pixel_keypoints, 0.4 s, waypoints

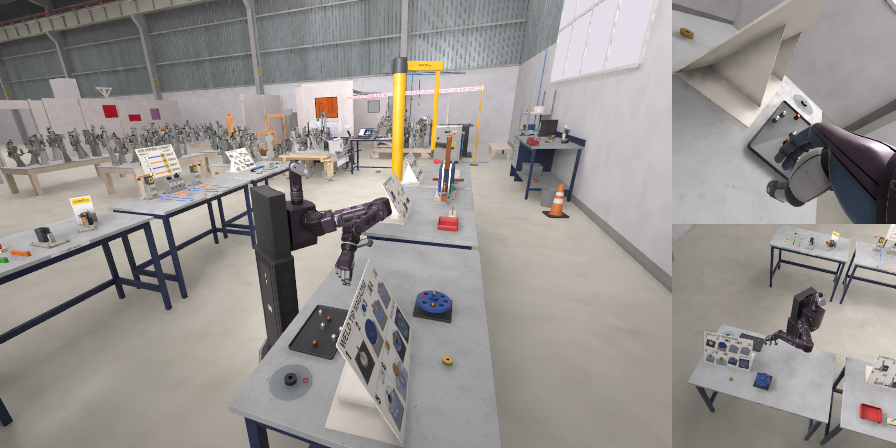R 49 223 1230, 5 94 35, -37 34 -86, 21, tips 12 22 105, 20 56 106, 5 56 106, -8 34 55, -18 33 50. Base. Camera 743, -4 -94 -35

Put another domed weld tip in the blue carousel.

R494563448499599454493610446t500500500i500501500m500500500r500500499l500500500 B500500500
